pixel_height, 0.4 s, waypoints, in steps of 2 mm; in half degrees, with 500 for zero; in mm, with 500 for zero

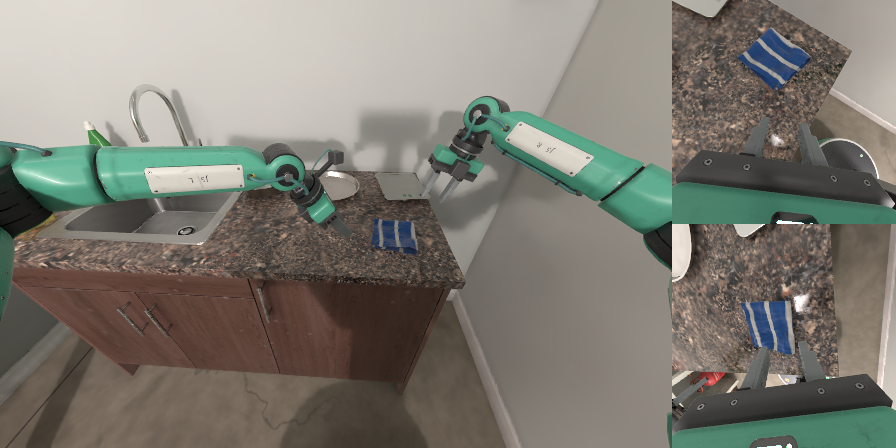R 260 326 554, -30 95 3, 95 30 -10, 40. L 15 352 454, 54 81 20, 34 0 -94, 40. Camera 1382, 0 61 79, 100 0 0

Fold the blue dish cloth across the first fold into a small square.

done
